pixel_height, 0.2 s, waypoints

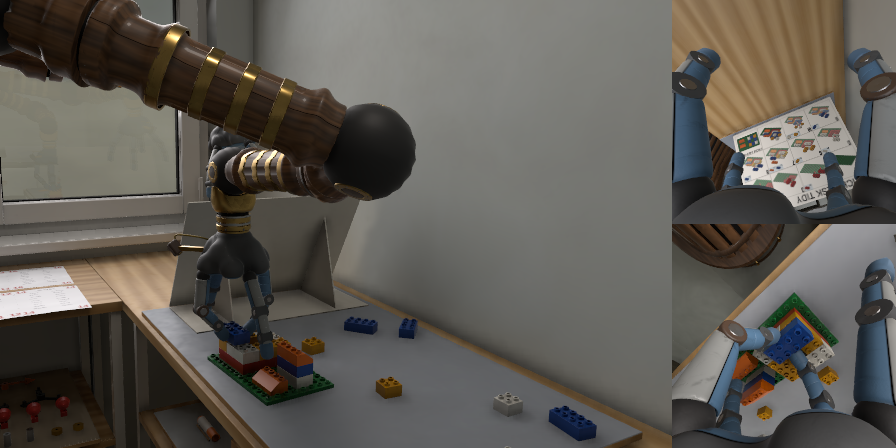R -171 390 1094, 0 100 1, 82 -1 58, 24, tips 0 -20 177, 127 0 173, 0 23 177, -116 0 177. L -252 216 1735, 21 97 -14, 59 -1 81, 195, tips 0 110 179, 110 0 179, 0 -110 179, -110 0 179. Base. Camera 469, 0 18 98, 100 -2 0

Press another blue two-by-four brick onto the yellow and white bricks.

R234336066499500500485t500523486i502500498m501465477r500500500 L240187253500501500500 B500500500
